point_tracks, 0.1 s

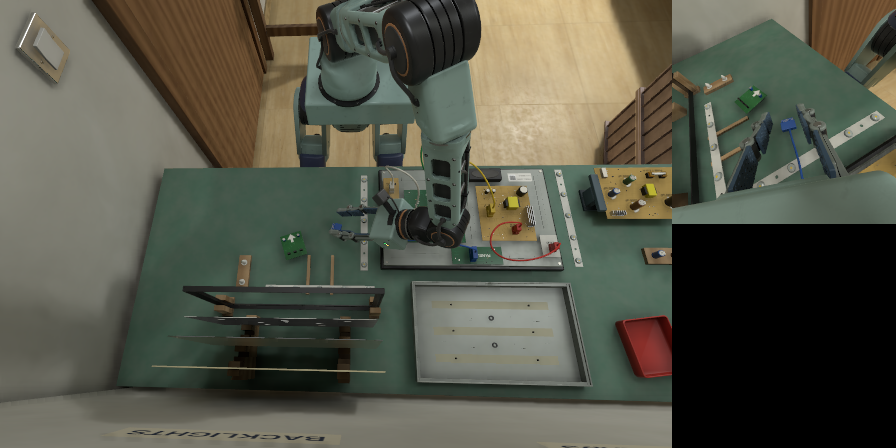R 15 -3 872, -70 -2 71, 33 -89 31, 45. Base. Camera 880, -5 -36 -93
0: (380.1, 222.8, 0.787)
1: (336.8, 233.8, 0.862)
2: (345.5, 210.2, 0.882)
base: (0.000, 0.000, 0.000)

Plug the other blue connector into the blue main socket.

0: (380.0, 223.4, 0.791)
1: (336.9, 234.3, 0.866)
2: (345.6, 210.8, 0.886)
